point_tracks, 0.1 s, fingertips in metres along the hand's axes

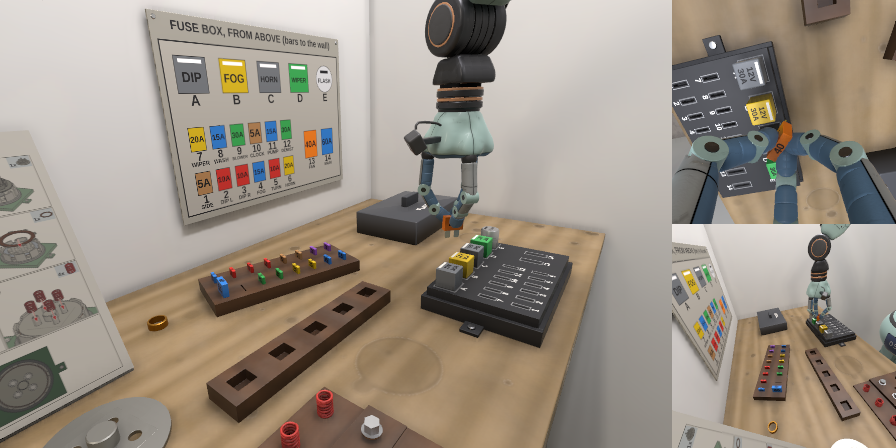R 171 -12 543, 4 95 31, -15 -30 94, 3, tips 0 -13 146, 5 5 144, -5 6 144. Base. Camera 282, -4 -95 -31
0: (456.2, 131.7, 0.506)
1: (454.2, 217.1, 0.532)
2: (447.3, 212.7, 0.554)
3 thumb: (0.000, -0.013, 0.146)
4 index: (0.005, 0.005, 0.144)
5 middle: (-0.005, 0.006, 0.144)
base: (0.000, 0.000, 0.000)

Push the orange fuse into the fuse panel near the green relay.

0: (489.0, 133.0, 0.510)
1: (485.3, 219.7, 0.528)
2: (478.8, 211.5, 0.567)
3 thumb: (0.000, 0.011, 0.130)
4 index: (-0.020, -0.012, 0.121)
5 middle: (0.019, -0.011, 0.122)
